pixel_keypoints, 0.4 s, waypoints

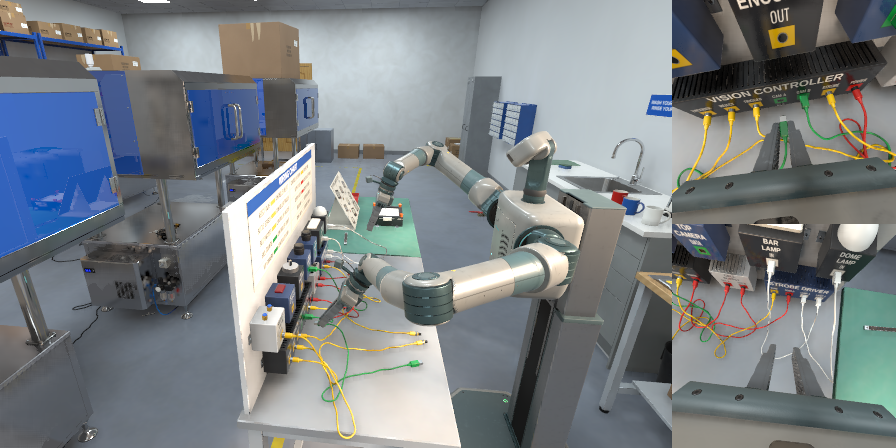R 148 10 1585, -34 87 37, 12 -35 93, 30. L -42 319 1205, -59 72 36, 15 -33 93, 15. Base. Camera 1623, 0 -94 -35

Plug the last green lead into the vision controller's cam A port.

R543465500533505500533499500 L499612508477644501476649513 B500500500
